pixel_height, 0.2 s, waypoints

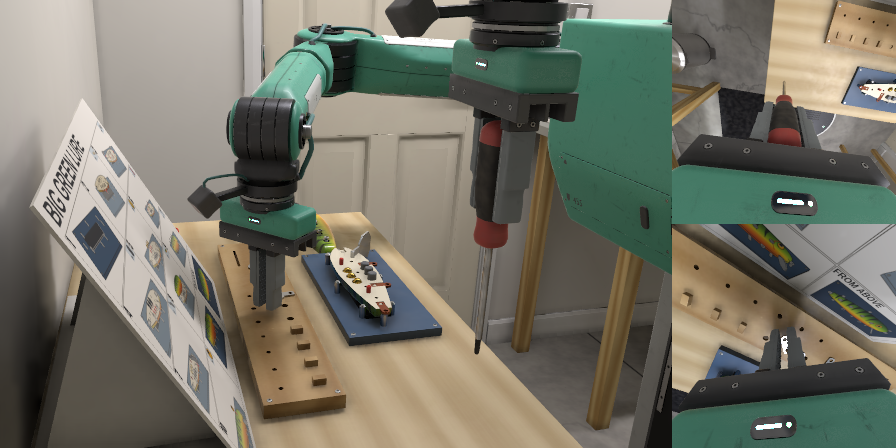R -73 362 729, 0 100 0, -85 0 53, 9. L 133 157 501, 1 100 0, -26 0 96, 29. Base. Camera 387, 1 34 94, 100 -3 0

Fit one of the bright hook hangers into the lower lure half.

R267286039501499500498 L495199230500500500490 B500501500
